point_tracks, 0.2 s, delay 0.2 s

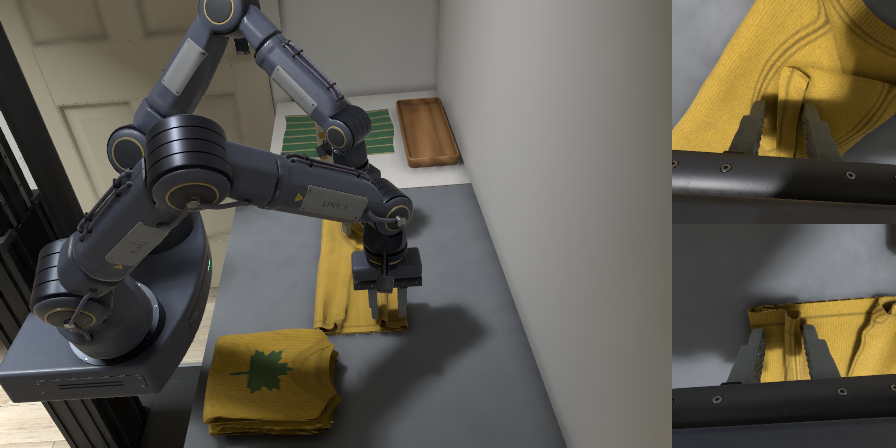R 90 149 994, 8 79 61, -100 7 4, 35. L 41 0 1190, 9 79 61, 83 -39 39, 35. Base. Camera 1538, -8 -79 -61
0: (384.9, 256.7, 0.921)
1: (402.9, 307.6, 0.993)
2: (371.2, 309.7, 0.995)
10: (350.7, 174.4, 1.118)
11: (365.4, 217.9, 1.201)
12: (343.7, 228.1, 1.180)
base: (0.000, 0.000, 0.000)

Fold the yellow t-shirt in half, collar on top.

0: (376.0, 257.5, 0.922)
1: (394.4, 308.5, 0.994)
2: (362.8, 310.6, 0.996)
10: (344.7, 178.0, 1.114)
11: (359.8, 221.4, 1.198)
12: (337.9, 231.6, 1.176)
